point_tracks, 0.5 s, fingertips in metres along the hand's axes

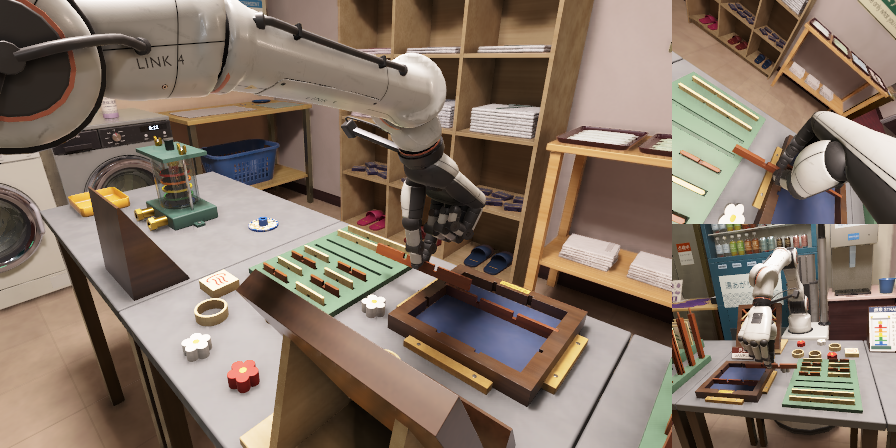R 150 56 690, -10 95 29, 75 -12 65, 0, tips 21 56 176, 23 78 178, 9 64 89, -14 60 80, -31 59 72. Base. Camera 416, -2 -92 -40
0: (432.9, 187.8, 0.656)
1: (417.4, 256.1, 0.684)
2: (424.4, 254.2, 0.697)
3 thumb: (0.021, 0.056, 0.176)
4 index: (0.023, 0.078, 0.178)
5 middle: (0.009, 0.064, 0.089)
6 ring: (-0.014, 0.060, 0.080)
7 little: (-0.031, 0.059, 0.072)
base: (0.000, 0.000, 0.000)

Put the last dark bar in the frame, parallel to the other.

0: (495.9, 210.4, 0.582)
1: (472.0, 287.2, 0.599)
2: (478.6, 285.7, 0.612)
3 thumb: (0.022, 0.066, 0.173)
4 index: (0.025, 0.068, 0.175)
7 little: (-0.030, 0.059, 0.073)
